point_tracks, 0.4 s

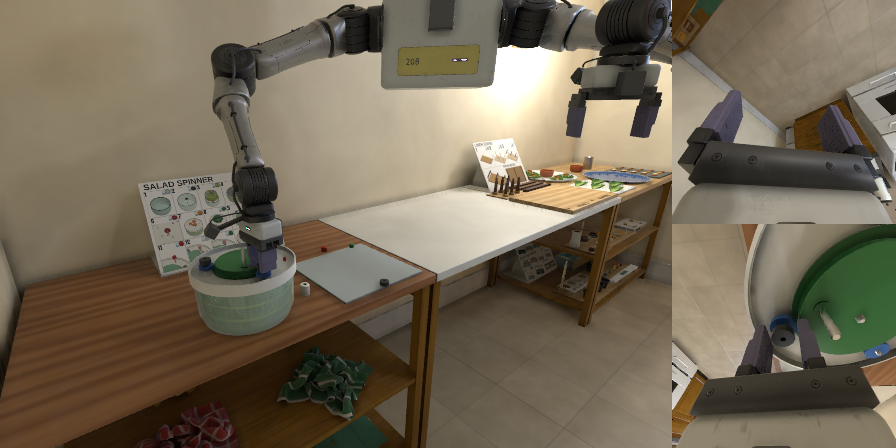R -162 85 795, 1 95 32, -67 -23 70, 33. L 477 -166 632, 1 95 32, 98 4 -17, 94. Base. Camera 498, -1 -95 -32
0: (257.4, 209.5, 0.756)
1: (268.3, 265.3, 0.776)
2: (255.6, 257.8, 0.813)
10: (622.6, 54.1, 0.593)
11: (642.6, 128.9, 0.622)
12: (570.5, 129.0, 0.642)
base: (0.000, 0.000, 0.000)

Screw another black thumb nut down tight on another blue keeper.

0: (257.5, 209.7, 0.756)
1: (266.0, 262.1, 0.793)
2: (257.6, 261.2, 0.797)
